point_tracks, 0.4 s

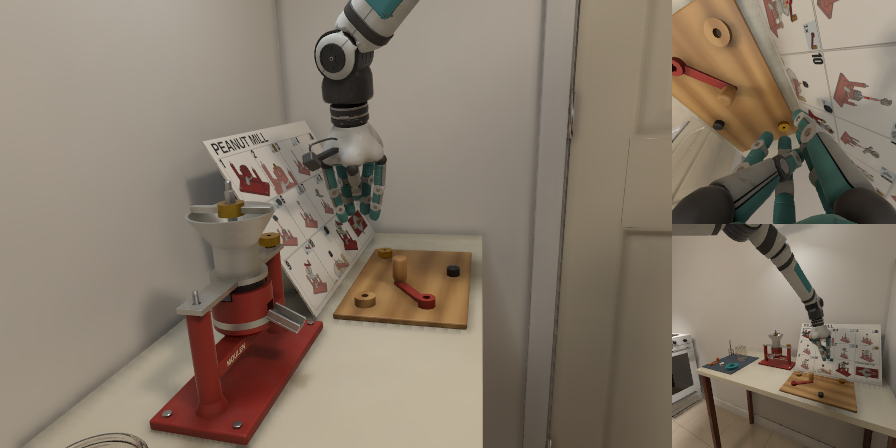R 37 -27 811, 10 88 45, 6 -46 89, 32, tips 0 27 129, 25 -3 156, 14 21 156, -11 17 155, -26 -2 155. Base. Camera 320, -6 -96 -27
0: (350.9, 139.3, 0.756)
1: (356.5, 214.1, 0.788)
2: (357.0, 200.9, 0.834)
3: (0.000, 0.027, 0.129)
4: (0.025, -0.003, 0.156)
5: (0.014, 0.021, 0.156)
6: (-0.011, 0.017, 0.155)
7: (-0.026, -0.002, 0.155)
base: (0.000, 0.000, 0.000)

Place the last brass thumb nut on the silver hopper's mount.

0: (370.0, 153.3, 0.821)
1: (375.1, 219.7, 0.864)
2: (383.2, 205.2, 0.902)
3: (0.000, 0.026, 0.130)
4: (0.026, -0.003, 0.156)
5: (0.014, 0.020, 0.156)
6: (-0.012, 0.022, 0.155)
7: (-0.026, -0.002, 0.156)
